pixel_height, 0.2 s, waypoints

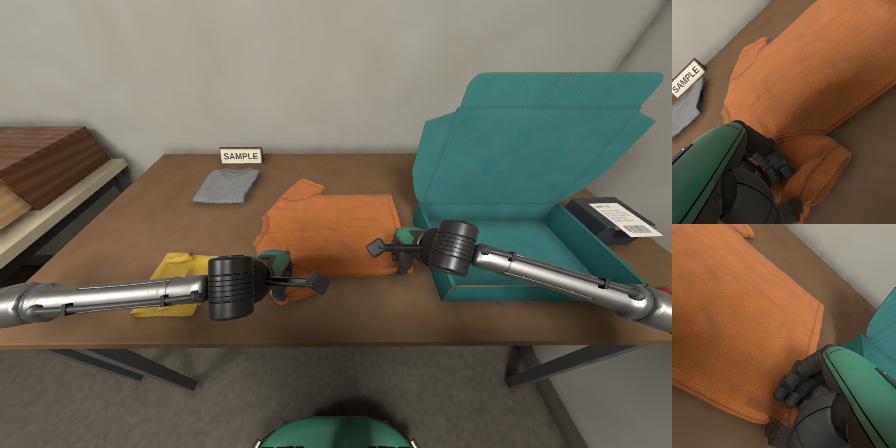R 147 438 303, -1 100 2, 1 -2 100, 21, tips 15 28 125, 21 64 125, 4 64 125, -13 63 121, -28 64 109. L -110 437 240, 0 100 0, 0 0 -100, 20, tips 15 -28 124, 21 -61 125, 4 -65 125, -12 -64 121, -28 -67 109. Base. Head 0 35. Camera 453, 0 71 70, 100 0 0

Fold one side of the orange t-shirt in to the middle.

R398263012499500500492t500505500i500495500m500496500r500495500l500494500 L283287014500500500493t500496500i500505500m500504500r500505500l500506500 B500500500
